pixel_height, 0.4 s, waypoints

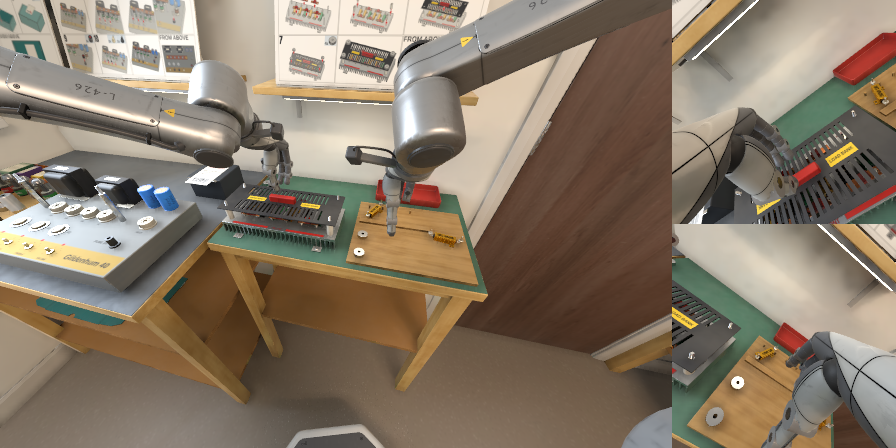R 115 293 384, 0 100 0, 23 0 97, 71, tips 9 -10 133, 17 109 135, 6 47 84, -11 43 71. L -137 283 484, 0 100 0, -23 0 -97, 22, tips 15 -31 134, 25 -70 136, 7 -69 135, -11 -43 71. Base. Head -5 41. Camera 421, 0 65 76, 100 0 0

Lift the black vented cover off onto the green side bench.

R389210128500500500488t502511501i499493500m500500496r500500499 L280188119500500500499t500500501i500500500m500500500r500500500 B500500500
